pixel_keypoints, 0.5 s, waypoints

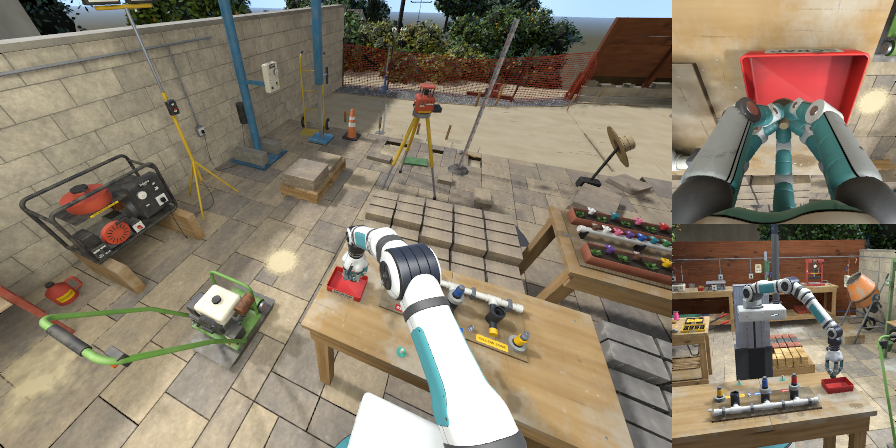R 76 223 1066, 0 73 69, -22 -67 71, 6, tips 0 -12 146, 11 -4 146, 6 9 146, -7 9 146, -11 -4 146. Base. Camera 981, 0 -72 -69

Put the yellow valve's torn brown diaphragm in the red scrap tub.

R517564548515590549515586540t500508495i487504492m493490493r507490493l513504492 B500500500
